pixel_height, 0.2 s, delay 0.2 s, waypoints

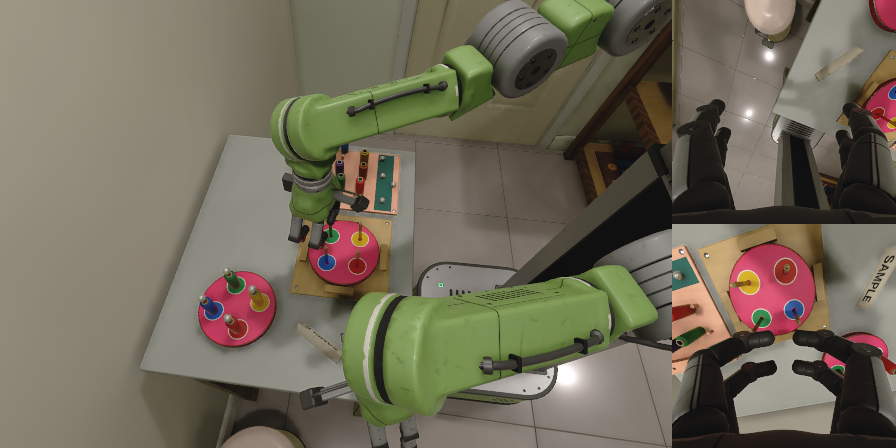R -37 583 338, 0 100 -1, -35 0 -94, 17, tips 19 -16 130, 18 17 130, -18 16 130, -18 -16 130. L 49 532 57, 1 100 0, -26 0 96, 126, tips 18 74 147, 18 -74 147, -18 -74 147, -18 74 147. Base. Camera 696, -1 86 51, 100 1 0

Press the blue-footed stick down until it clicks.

R316242088500500502501t500499500i500500500m500499500r500501500 L374387164500501500500 B500500500
